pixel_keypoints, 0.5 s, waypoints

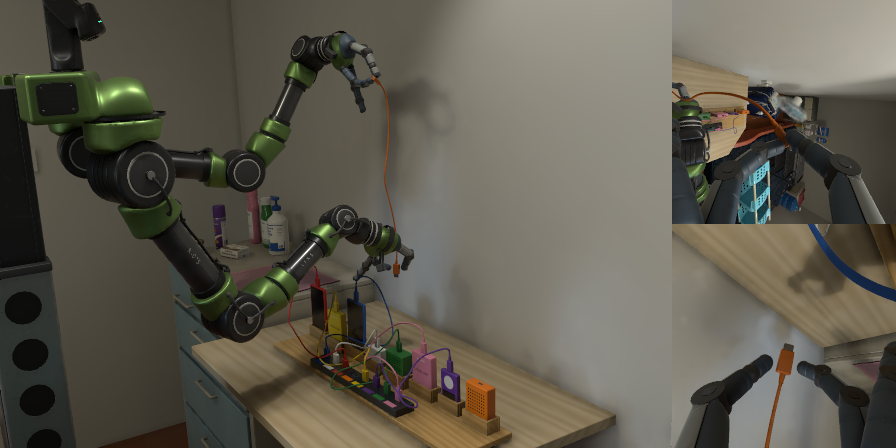R 151 110 1827, 35 58 74, -94 23 26, 65, tips 0 -21 145, 12 102 130, -12 21 147. L 87 -345 1694, 62 62 -48, 22 -72 -66, 48, tips 0 10 146, 12 -103 128, -12 -6 145. Base. Camera 748, -5 -97 -23

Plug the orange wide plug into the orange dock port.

R544524500571559501545568499t500507500i500501498m500480492 L504240500538264503533293497t500490497i500500500m500519489
